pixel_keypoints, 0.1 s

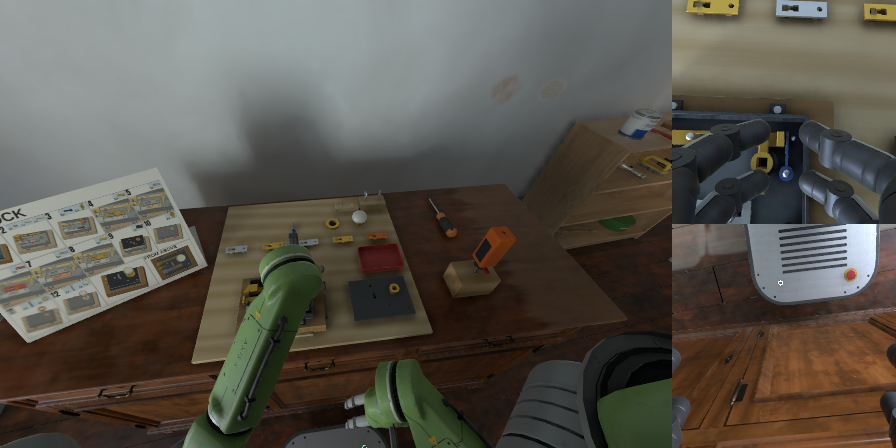R 102 428 579, 0 68 73, -100 2 -3, 126, tips 18 -74 147, 18 74 147, -18 74 147, -18 -74 147. L -82 135 618, -6 23 97, 99 -10 9, 17, tips 18 17 147, 18 -17 147, -18 -17 147, -18 19 147. Base. Camera 1600, 0 -68 -73

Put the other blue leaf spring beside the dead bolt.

R552767500 L461579502475579502455582501t500506500i500494500m500495500r500504500 B500500500
